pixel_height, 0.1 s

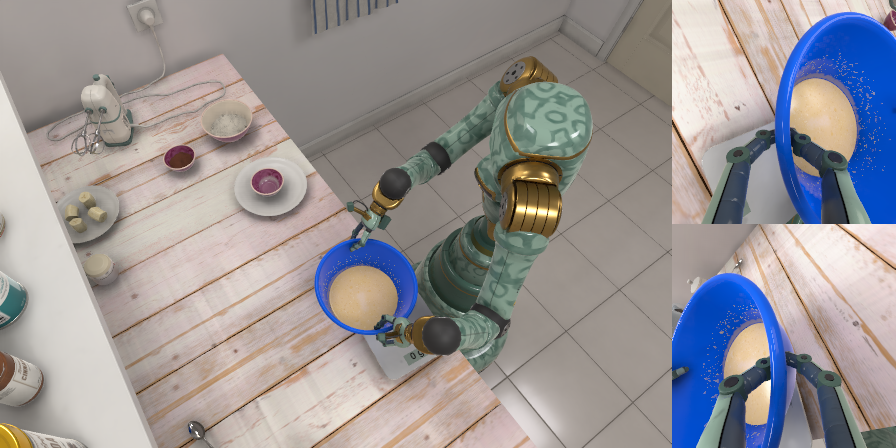R 37 910 480, -53 67 -53, -22 50 84, 0, tips 0 -6 96, 0 2 96. L 86 911 287, -56 77 30, -3 -37 93, 0, tips 0 5 96, 0 -3 96. Camera 1049, 0 86 51, 100 0 0

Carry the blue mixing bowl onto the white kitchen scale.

R365251139500494500500t500528474i500467460 L398335138500494500500t500472475i500533460
